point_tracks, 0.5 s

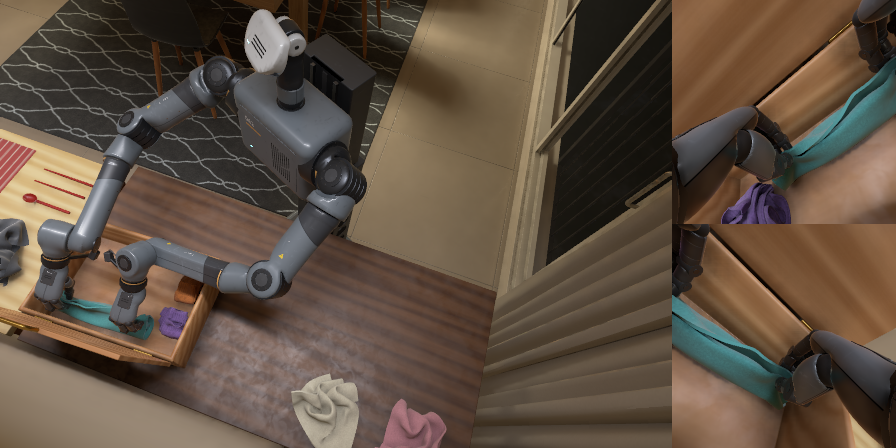R -755 209 1177, -18 47 87, -29 82 -50, 2, tips 18 43 121, 25 61 125, 6 61 125, -13 53 121. L -570 263 1168, -9 50 86, 29 -81 50, 0, tips 18 -42 121, 25 -59 125, 6 -57 124, -13 -52 121. Base. Camera 2074, 8 -45 -89
0: (48.9, 282.7, 1.073)
1: (69.0, 294.0, 1.183)
2: (64.3, 301.0, 1.172)
3: (0.018, 0.043, 0.121)
4: (0.025, 0.061, 0.125)
5: (0.006, 0.061, 0.125)
6: (-0.013, 0.053, 0.121)
10: (115.7, 302.7, 1.065)
11: (133.0, 313.7, 1.173)
12: (129.1, 320.3, 1.163)
13: (0.018, -0.042, 0.121)
14: (0.025, -0.059, 0.125)
15: (0.006, -0.057, 0.124)
16: (-0.013, -0.052, 0.121)
base: (0.000, 0.000, 0.000)

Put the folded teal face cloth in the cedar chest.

0: (56.2, 283.6, 1.102)
1: (78.4, 288.4, 1.218)
2: (74.9, 294.9, 1.211)
3: (0.021, 0.065, 0.110)
4: (0.023, 0.041, 0.117)
5: (0.006, 0.051, 0.120)
6: (-0.013, 0.054, 0.121)
10: (121.5, 303.3, 1.094)
11: (141.0, 307.4, 1.210)
12: (137.7, 314.1, 1.202)
13: (0.021, -0.067, 0.109)
14: (0.023, -0.040, 0.117)
15: (0.006, -0.048, 0.120)
16: (-0.013, -0.053, 0.121)
